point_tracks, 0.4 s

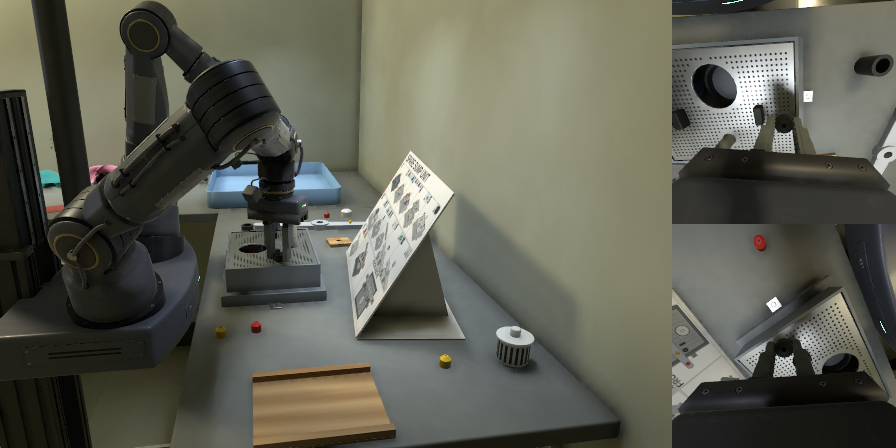R -115 60 995, -1 95 31, -94 -12 32, 24. L -146 -4 1172, -2 95 30, -2 -30 95, 24. Base. Camera 451, 1 -95 -30
0: (276.4, 195.0, 0.958)
1: (287.9, 254.0, 0.987)
2: (268.1, 251.0, 1.002)
10: (272.9, 171.8, 1.136)
11: (274.7, 218.7, 1.193)
12: (272.9, 224.2, 1.151)
base: (0.000, 0.000, 0.000)

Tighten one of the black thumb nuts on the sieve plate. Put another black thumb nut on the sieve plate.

0: (276.6, 195.9, 0.958)
1: (284.8, 255.9, 0.981)
2: (272.0, 251.2, 1.006)
10: (272.9, 175.6, 1.138)
11: (277.9, 222.6, 1.192)
12: (270.0, 227.2, 1.157)
